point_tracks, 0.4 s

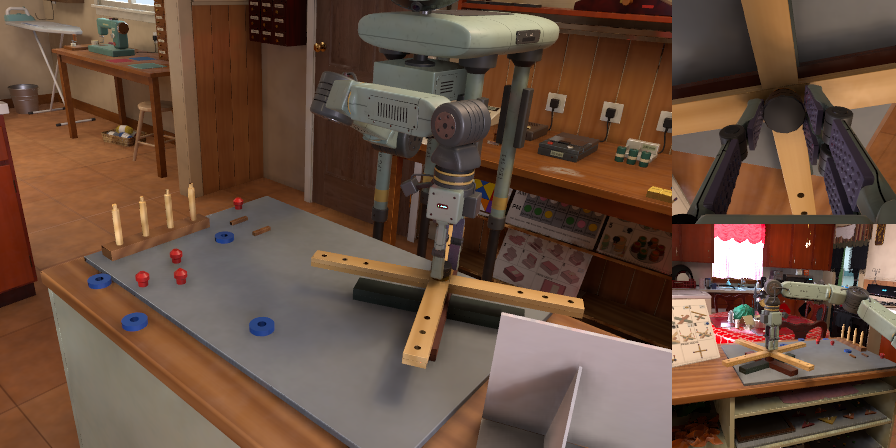R 184 67 960, -4 91 41, 47 -35 81, 35. Base. Camera 556, 4 -91 -41
0: (449.6, 197.3, 0.911)
1: (435.8, 268.3, 0.938)
2: (445.9, 255.4, 0.983)
base: (0.000, 0.000, 0.000)

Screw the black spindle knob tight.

0: (449.6, 196.9, 0.911)
1: (434.0, 269.2, 0.934)
2: (447.6, 254.0, 0.987)
